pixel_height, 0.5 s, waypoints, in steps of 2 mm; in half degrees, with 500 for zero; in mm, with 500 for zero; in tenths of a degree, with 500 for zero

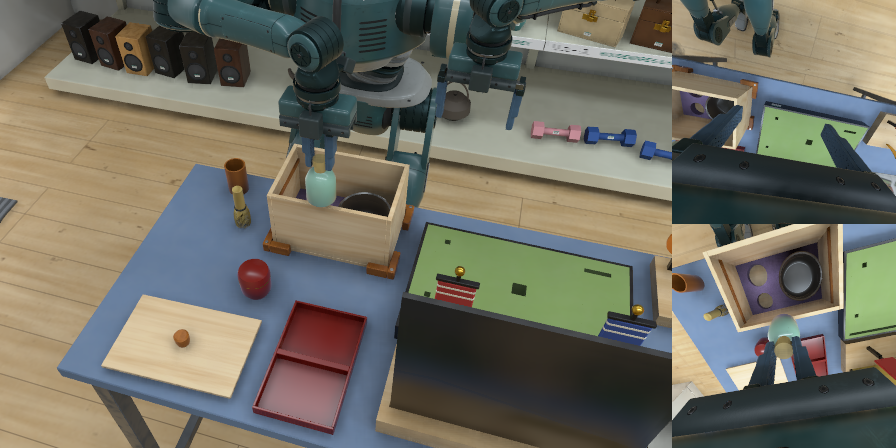R -37 653 745, -1 100 -1, 96 0 -29, 23. L 230 644 847, 0 100 0, 95 0 -31, 110. Base. Camera 1666, -1 74 68, 100 2 0

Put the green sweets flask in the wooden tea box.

R314139485501500500477 L474114511 B500500500
